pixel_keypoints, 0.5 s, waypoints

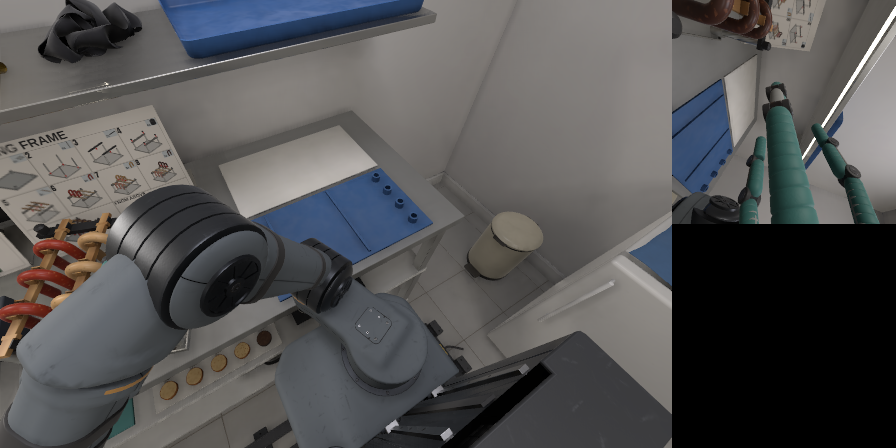R -293 53 433, -19 -57 80, -86 -29 -41, 82. Base. Camera 668, 0 -59 -81

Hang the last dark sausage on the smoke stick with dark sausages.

R207693293327584374195548308 B500500500
